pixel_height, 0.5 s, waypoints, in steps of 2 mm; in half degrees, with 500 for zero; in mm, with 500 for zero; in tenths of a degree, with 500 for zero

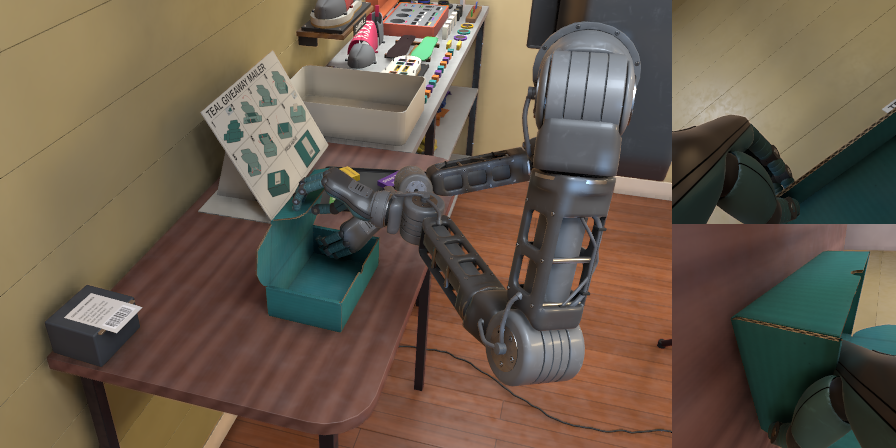R -27 870 1288, -71 55 44, -42 17 -89, 10, tips 16 36 123, 21 62 124, 4 61 125, -13 59 121. L -68 672 1130, -81 53 24, 49 85 -20, 3, tips 16 -36 124, 21 -55 125, 6 -55 125, -12 -53 121. Base. Camera 1741, -1 54 84, 100 2 0

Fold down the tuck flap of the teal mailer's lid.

R328244433501501502528t498481501i500507501m500510500r500511500 L304202534500500500528t500512501i499484500m498484500r500484501 B500500500
